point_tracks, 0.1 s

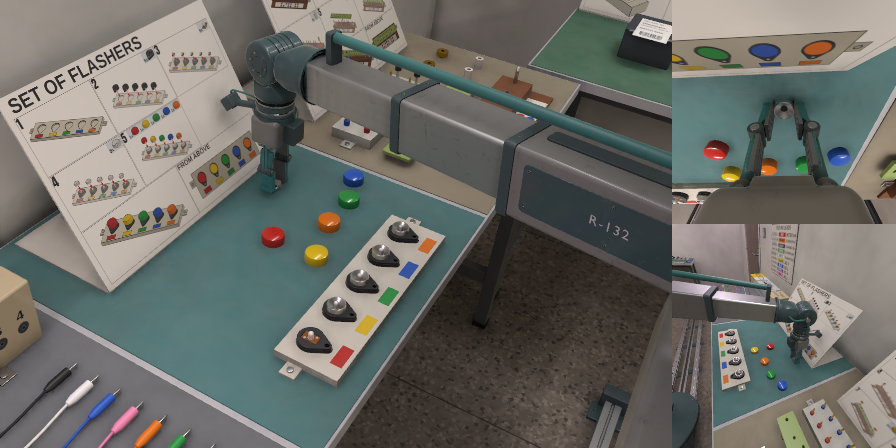R -106 -78 1275, -6 77 63, 50 -52 69, 26. Camera 771, 6 -77 -63
0: (274.3, 117.7, 1.199)
1: (265.8, 184.2, 1.259)
2: (280.8, 171.4, 1.291)

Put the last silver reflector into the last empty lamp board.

0: (274.3, 115.3, 1.196)
1: (267.6, 180.6, 1.260)
2: (279.2, 170.7, 1.284)
